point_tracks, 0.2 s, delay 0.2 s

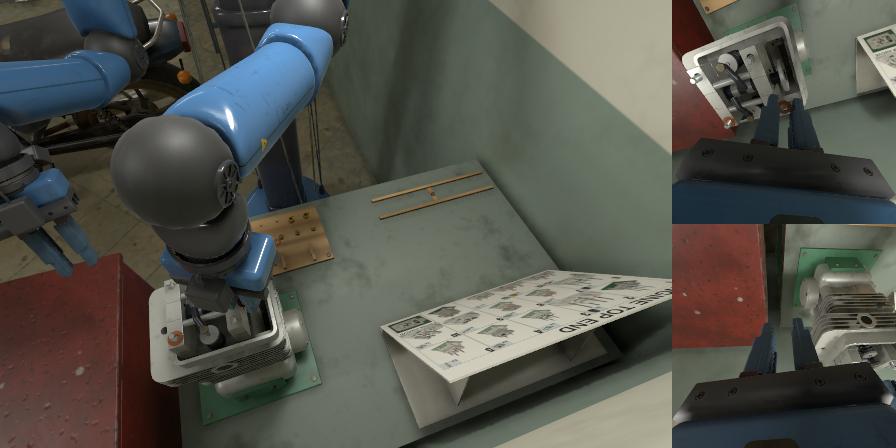R -370 52 488, 21 80 57, 85 -43 29, 23. L -113 89 416, -3 55 83, 98 17 -8, 16. Base. Camera 714, 1 -54 -84
0: (12.7, 187.4, 0.419)
1: (59.2, 266.3, 0.481)
2: (91.7, 252.3, 0.494)
10: (216.6, 247.6, 0.316)
11: (256.7, 299.0, 0.414)
12: (227.8, 293.5, 0.417)
base: (0.000, 0.000, 0.000)

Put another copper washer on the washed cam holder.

0: (12.7, 187.0, 0.419)
1: (59.3, 266.0, 0.481)
2: (91.7, 251.9, 0.494)
10: (193.1, 266.1, 0.306)
11: (235.6, 311.9, 0.406)
12: (219.5, 308.8, 0.408)
